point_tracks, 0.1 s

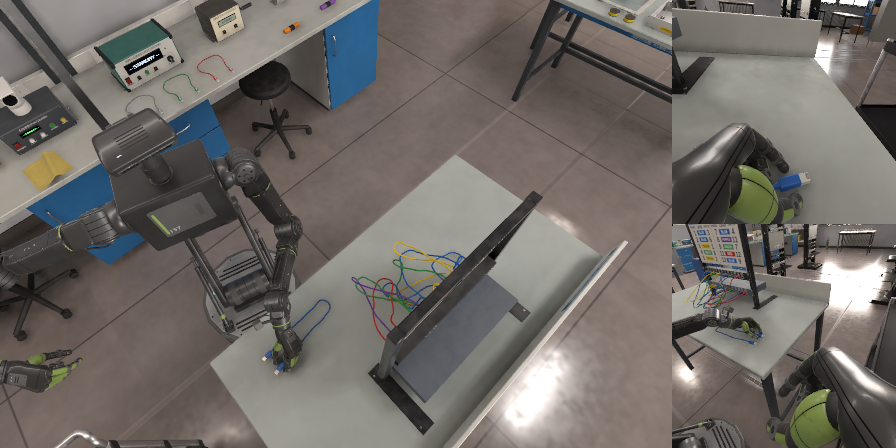R -723 365 1030, 38 -10 92, 85 43 -30, 14, tips 15 26 124, 15 68 126, 7 43 74, -10 41 65, -22 39 60. L -183 471 1253, -34 84 42, -80 -49 34, 14, tips 16 -26 124, 15 -67 125, 6 -44 74, -10 -40 66, -21 -39 59. Base. Camera 1322, -6 -49 -87
0: (20.4, 377.2, 0.920)
1: (66.7, 352.9, 1.035)
2: (74.7, 359.6, 1.025)
3: (0.015, 0.026, 0.124)
4: (0.015, 0.068, 0.126)
5: (0.007, 0.043, 0.074)
6: (-0.010, 0.041, 0.065)
7: (-0.022, 0.039, 0.060)
10: (290.2, 338.6, 1.203)
11: (276.1, 361.2, 1.259)
12: (283.8, 367.6, 1.247)
13: (0.016, -0.026, 0.124)
14: (0.015, -0.067, 0.125)
15: (0.006, -0.044, 0.074)
16: (-0.010, -0.040, 0.066)
17: (-0.021, -0.039, 0.059)
base: (0.000, 0.000, 0.000)

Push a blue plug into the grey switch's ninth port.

0: (20.5, 377.4, 0.920)
1: (66.7, 353.1, 1.035)
2: (74.7, 359.8, 1.025)
4: (0.015, 0.067, 0.126)
10: (290.4, 338.7, 1.205)
11: (276.7, 361.7, 1.260)
12: (283.8, 367.3, 1.250)
13: (0.015, -0.030, 0.123)
14: (0.016, -0.063, 0.124)
17: (-0.022, -0.039, 0.059)
